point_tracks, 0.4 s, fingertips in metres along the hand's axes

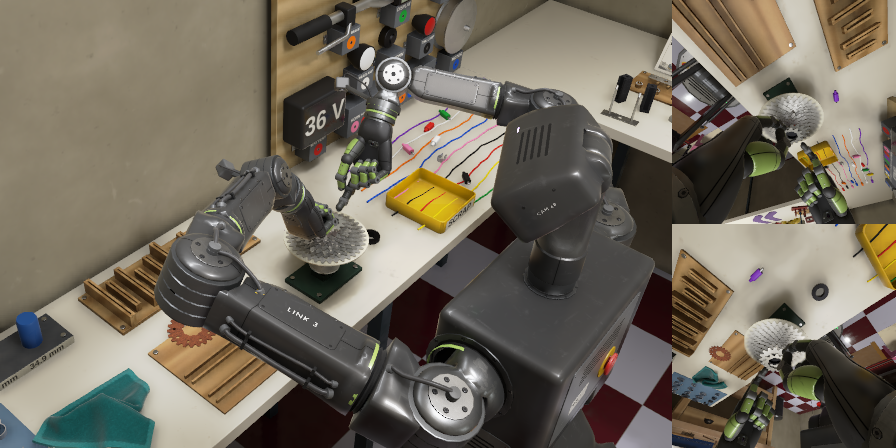R 9 -71 1451, -52 66 -54, 17 70 70, 0, tips 33 78 95, 28 106 122, 5 41 64, -10 37 59, -22 37 54. L -21 -40 1411, 54 -32 78, 7 -90 -43, 0, tips 32 -78 94, 29 -106 123, 5 -40 64, -10 -37 59, -22 -38 55. Base. Camera 1067, 5 -77 -63
0: (372.7, 143.3, 1.515)
1: (339.0, 179.7, 1.444)
2: (340.8, 187.7, 1.458)
3 thumb: (0.033, 0.078, 0.095)
4 index: (0.028, 0.106, 0.122)
5 middle: (0.005, 0.041, 0.064)
6 ring: (-0.010, 0.037, 0.059)
7 little: (-0.022, 0.037, 0.054)
10: (283.1, 222.1, 1.318)
11: (323.5, 194.9, 1.407)
12: (322.8, 205.3, 1.415)
13 thumb: (0.032, -0.078, 0.094)
14 index: (0.029, -0.106, 0.123)
15 middle: (0.005, -0.040, 0.064)
16 ring: (-0.010, -0.037, 0.059)
17 little: (-0.022, -0.038, 0.055)
base: (0.000, 0.000, 0.000)

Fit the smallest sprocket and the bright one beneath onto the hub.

0: (373.0, 140.6, 1.512)
1: (339.2, 176.9, 1.440)
2: (341.1, 185.0, 1.454)
3 thumb: (0.033, 0.078, 0.094)
4 index: (0.029, 0.109, 0.122)
5 middle: (0.005, 0.040, 0.064)
6 ring: (-0.010, 0.037, 0.060)
7 little: (-0.022, 0.038, 0.054)
10: (282.6, 218.9, 1.314)
11: (323.3, 191.6, 1.403)
12: (322.6, 202.0, 1.411)
14 index: (0.028, -0.109, 0.122)
16 ring: (-0.010, -0.038, 0.059)
17 little: (-0.022, -0.037, 0.055)
